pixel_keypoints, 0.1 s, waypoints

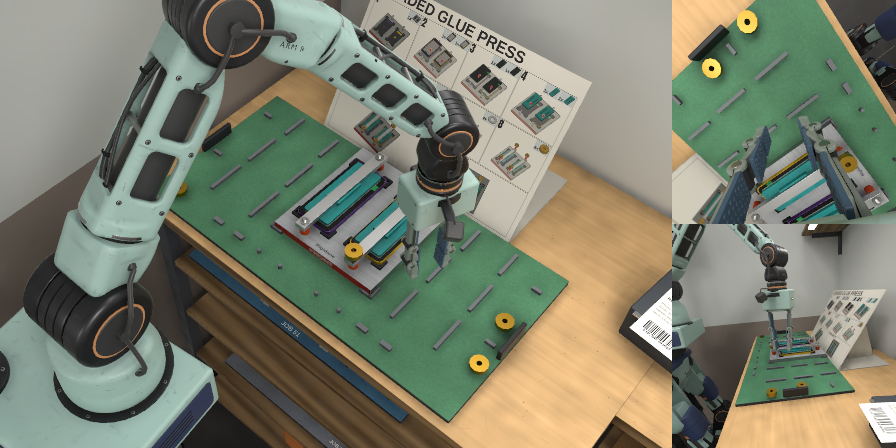R 138 53 1274, -1 63 78, -90 33 -27, 39. Base. Camera 1137, 1 -62 -78

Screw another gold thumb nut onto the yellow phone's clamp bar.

R652510488653567493628601485 B500500499
